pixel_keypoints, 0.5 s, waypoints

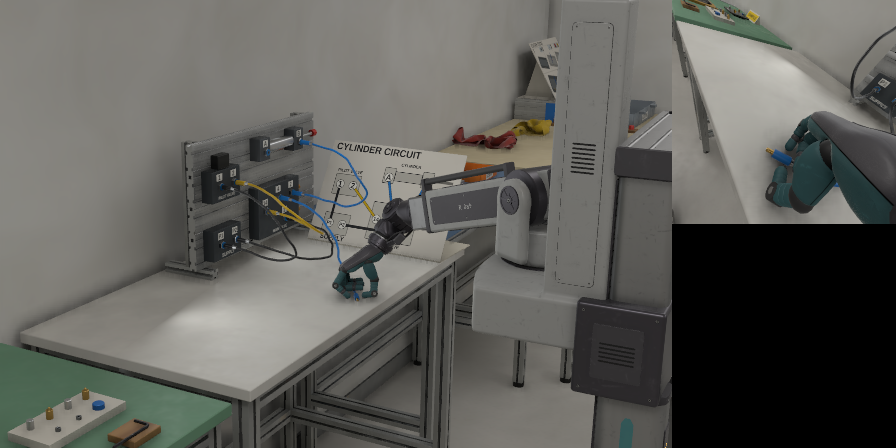R 48 182 2371, 1 100 1, -100 1 -9, 10, tips 17 27 103, 18 68 104, 6 36 86, -8 31 78, -18 33 70. Base. Camera 809, 0 -96 -27

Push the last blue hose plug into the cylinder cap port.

R518539500523614500515615500t500505500i500493500m500500500r500500500l500500500 B500500500
